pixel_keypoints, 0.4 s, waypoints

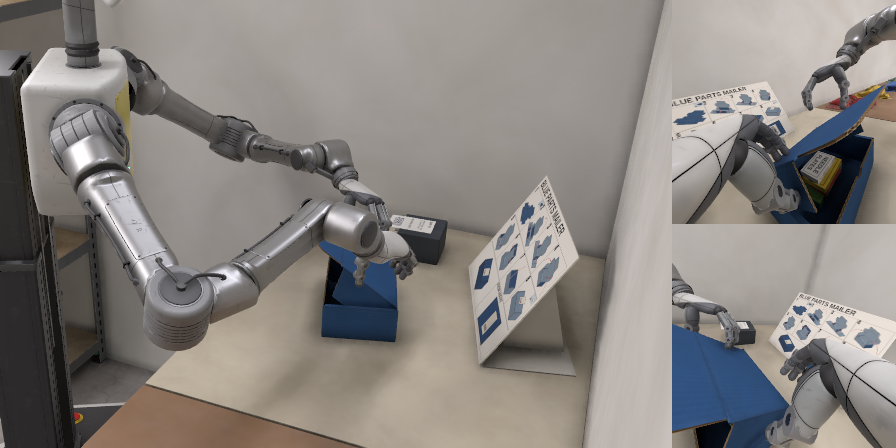R 84 97 1579, -15 64 75, 87 -28 41, 71, tips 12 8 134, 24 95 136, 6 95 135, -12 95 131. L 56 35 1790, -6 99 -11, -81 1 59, 50, tips 13 -18 135, 25 -84 135, 6 -85 135, -11 -84 131. Base. Camera 1696, 5 -90 -43

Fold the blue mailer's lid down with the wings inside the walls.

R579495523536562504573557515t500496500i500503499m500503500r500504500 L526444500513521498533521502t500498499i500501500m500502499 B500500500
